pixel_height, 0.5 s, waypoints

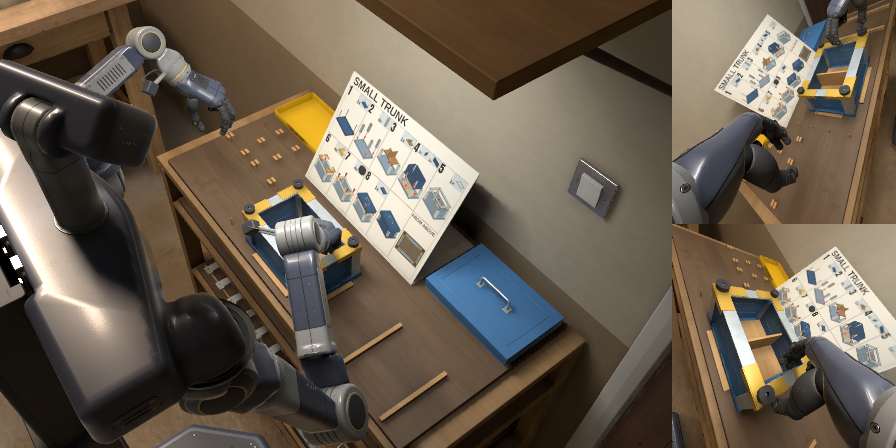R -49 1081 834, 0 100 0, 27 0 96, 49, tips 11 16 124, 24 80 125, 7 80 125, -10 40 66, -21 39 60. L -284 1002 1152, 0 100 -1, -100 0 8, 34, tips 15 -22 124, 24 -72 126, 6 -71 125, -10 -40 66, -22 -39 60. Base. Camera 1222, 0 76 65, 100 0 0

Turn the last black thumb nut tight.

R299255140500492500507t504493501i500501500m500500500r500500500l500500499 L211126219500500500501t500500500i500500500m500500500r500500499l500500500 B500500500
